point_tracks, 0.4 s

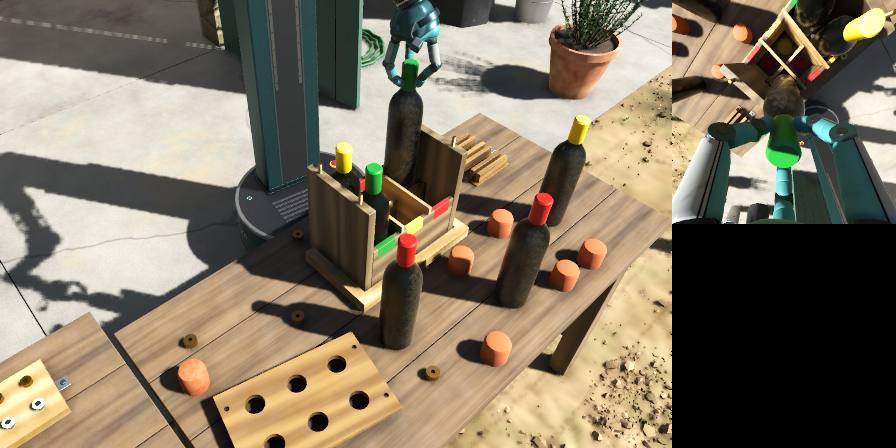R 149 -300 1175, 0 70 72, -83 -39 39, 26, tips 0 -21 152, 18 10 152, -19 11 151. Base. Camera 1037, 0 -70 -72
0: (413.9, 20.2, 1.089)
1: (418.2, 79.4, 1.166)
2: (398.3, 72.7, 1.184)
3: (0.000, -0.021, 0.152)
4: (0.018, 0.010, 0.152)
5: (-0.019, 0.011, 0.151)
base: (0.000, 0.000, 0.000)

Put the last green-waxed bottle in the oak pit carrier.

0: (411.0, 37.3, 1.114)
1: (412.2, 92.8, 1.195)
2: (398.9, 88.1, 1.207)
3: (0.000, 0.005, 0.138)
4: (-0.006, -0.013, 0.132)
5: (0.003, -0.007, 0.135)
